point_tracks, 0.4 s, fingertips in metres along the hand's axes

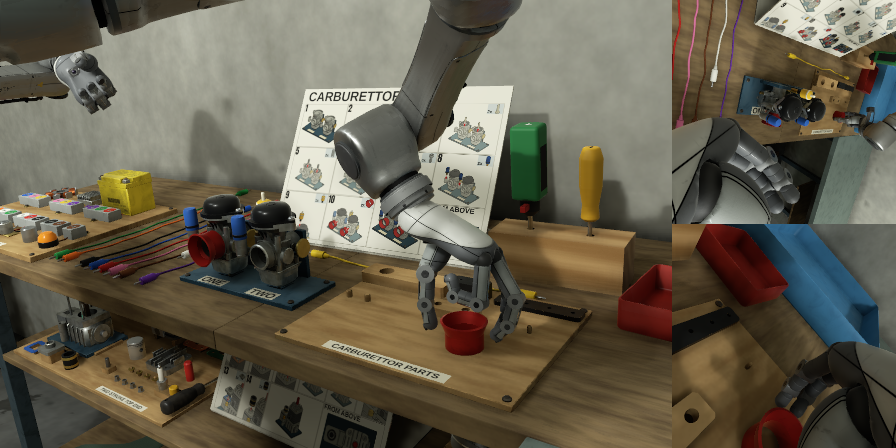R 151 115 755, 2 98 18, 88 6 -47, 64, tips 12 11 134, 26 91 135, 7 91 135, -11 44 71. L -409 -249 1067, 26 9 -96, -54 -81 -22, 22, tips 15 -31 134, 25 -69 136, 6 -70 135, -11 -70 131. Base. Camera 1204, -8 -95 -30
0: (464.8, 219.9, 0.734)
1: (429.5, 316.0, 0.775)
2: (499.3, 325.7, 0.735)
3 thumb: (0.012, 0.011, 0.134)
4 index: (0.026, 0.091, 0.135)
5 middle: (0.007, 0.091, 0.135)
6 ring: (-0.011, 0.044, 0.071)
10: (95.3, 81.6, 1.182)
11: (80.4, 61.8, 1.062)
12: (96.3, 83.6, 1.072)
13 thumb: (0.015, -0.031, 0.134)
14 index: (0.025, -0.069, 0.136)
15 middle: (0.006, -0.070, 0.135)
16 ring: (-0.011, -0.070, 0.131)
base: (0.000, 0.000, 0.000)

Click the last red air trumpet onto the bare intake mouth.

0: (464.7, 224.9, 0.735)
1: (431.2, 320.8, 0.775)
2: (497.3, 330.1, 0.738)
3 thumb: (0.013, 0.015, 0.134)
4 index: (0.025, 0.087, 0.135)
5 middle: (0.007, 0.088, 0.135)
6 ring: (-0.011, 0.044, 0.072)
10: (95.1, 81.5, 1.182)
11: (80.1, 61.6, 1.062)
12: (96.0, 83.5, 1.071)
13 thumb: (0.015, -0.032, 0.135)
